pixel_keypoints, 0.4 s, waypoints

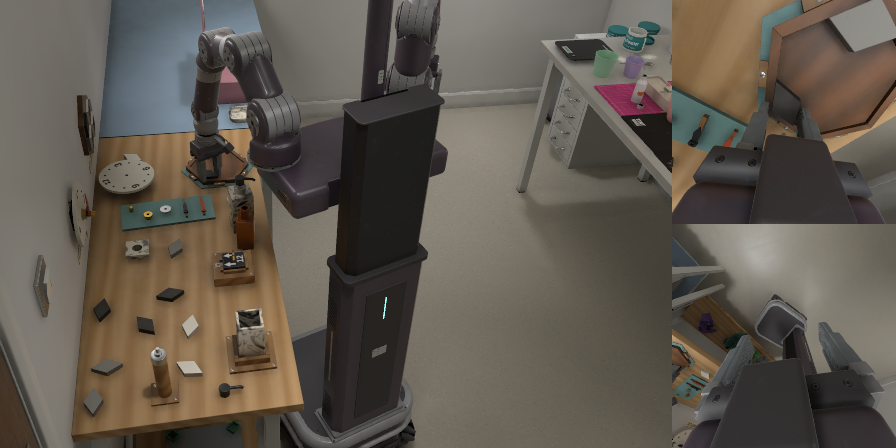R 239 -383 2113, -4 76 64, 97 18 -15, 94. L -381 -152 2173, -5 77 64, 75 -39 53, 43. Base. Camera 1336, 5 -76 -64

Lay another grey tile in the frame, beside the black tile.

R584250500 L371372499384415500364428497 B500500500
